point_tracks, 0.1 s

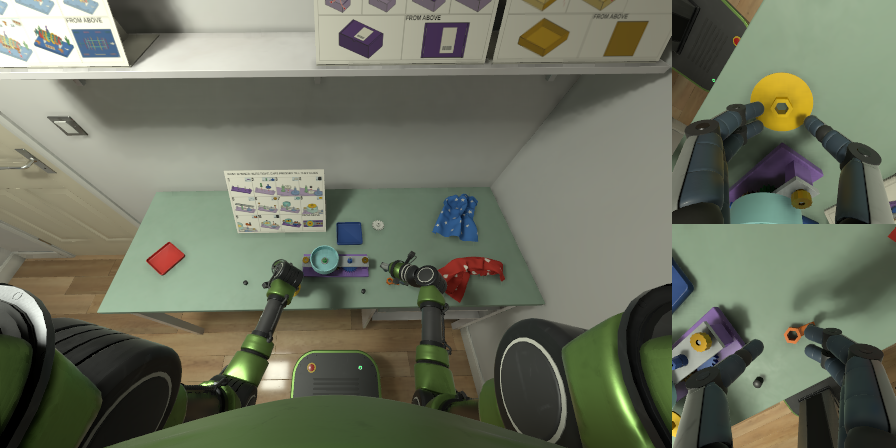R 227 197 953, 0 27 96, 86 50 -14, 45, tips 0 -32 146, 12 30 147, -12 31 147. L -193 237 973, 0 54 84, -60 -68 43, 44, tips 0 31 146, 12 -30 147, -12 -30 147. Base. Head 0 57. Camera 1796, 0 -54 -84
0: (400.1, 270.5, 0.838)
1: (385.0, 268.6, 0.958)
2: (399.7, 277.2, 0.949)
3: (0.000, -0.032, 0.146)
4: (0.012, 0.030, 0.147)
5: (-0.012, 0.031, 0.147)
10: (281.9, 270.4, 0.872)
11: (283.3, 275.5, 0.987)
12: (291.4, 287.9, 0.959)
13: (0.000, 0.031, 0.146)
14: (0.012, -0.030, 0.147)
15: (-0.012, -0.030, 0.147)
base: (0.000, 0.000, 0.000)
head: (0.001, 1.000)

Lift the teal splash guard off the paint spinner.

0: (400.2, 270.1, 0.838)
1: (386.8, 266.4, 0.960)
2: (398.0, 279.4, 0.946)
3: (0.000, -0.031, 0.145)
5: (-0.012, 0.030, 0.147)
10: (283.1, 264.2, 0.842)
11: (283.4, 268.6, 0.960)
12: (294.0, 284.5, 0.925)
13: (0.000, 0.043, 0.146)
14: (0.012, -0.042, 0.147)
15: (-0.012, -0.042, 0.147)
